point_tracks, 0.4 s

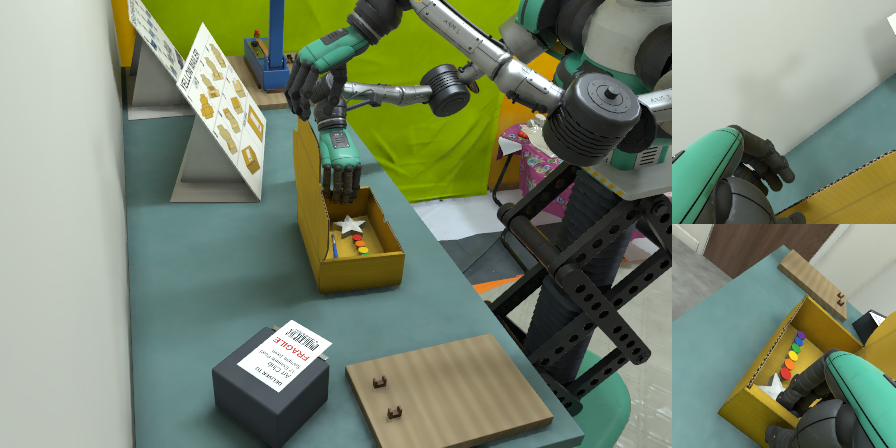R 22 -57 1216, -1 86 51, 30 49 -82, 4, tips 16 35 124, 20 54 126, 4 53 126, -12 53 122, -28 52 110. L -34 -186 948, -12 83 54, 95 -5 30, 28, tips 15 -25 125, 21 -68 125, 4 -69 125, -13 -69 122, -28 -71 109. Base. Camera 689, 4 -83 -56
0: (347.3, 140.5, 1.155)
1: (344.0, 192.4, 1.225)
2: (347.7, 197.6, 1.206)
3: (0.016, 0.035, 0.124)
4: (0.020, 0.054, 0.126)
5: (0.004, 0.053, 0.126)
6: (-0.012, 0.053, 0.122)
7: (-0.028, 0.052, 0.110)
10: (322.1, 31.1, 0.884)
11: (327.9, 106.7, 0.956)
12: (299.1, 106.5, 0.941)
13: (0.015, -0.025, 0.125)
14: (0.021, -0.068, 0.125)
15: (0.004, -0.069, 0.125)
16: (-0.013, -0.069, 0.122)
17: (-0.028, -0.071, 0.109)
base: (0.000, 0.000, 0.000)

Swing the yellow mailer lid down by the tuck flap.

0: (347.2, 140.5, 1.155)
1: (344.2, 192.8, 1.224)
2: (347.3, 197.2, 1.208)
3: (0.017, 0.060, 0.115)
4: (0.020, 0.042, 0.120)
5: (0.005, 0.045, 0.122)
6: (-0.012, 0.050, 0.121)
7: (-0.027, 0.050, 0.109)
10: (322.2, 63.2, 0.912)
11: (327.9, 134.4, 0.983)
12: (299.8, 134.6, 0.969)
14: (0.021, -0.068, 0.126)
15: (0.004, -0.068, 0.126)
17: (-0.028, -0.072, 0.110)
